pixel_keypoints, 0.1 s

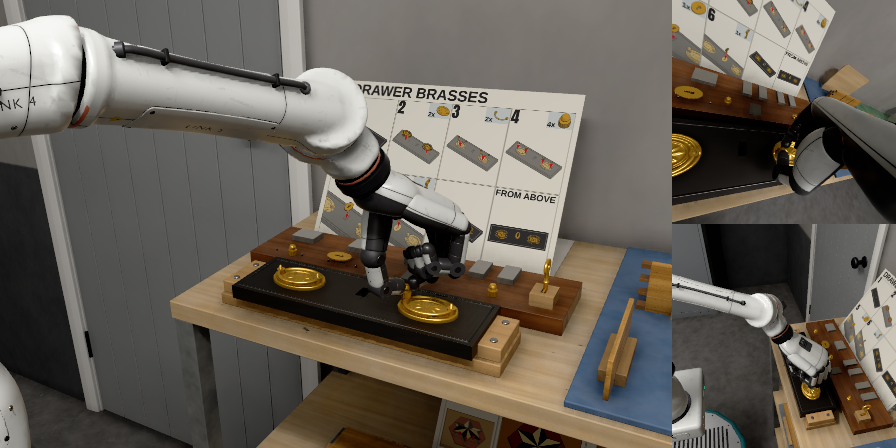R 95 92 874, 3 93 37, 86 -21 46, 0, tips 25 52 155, 26 80 157, 9 64 104, -14 58 93, -30 57 83. Base. Camera 471, -3 -93 -37

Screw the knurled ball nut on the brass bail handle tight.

R572474501563606499578598502t500495500i499505500m500500500r500500500l500500500
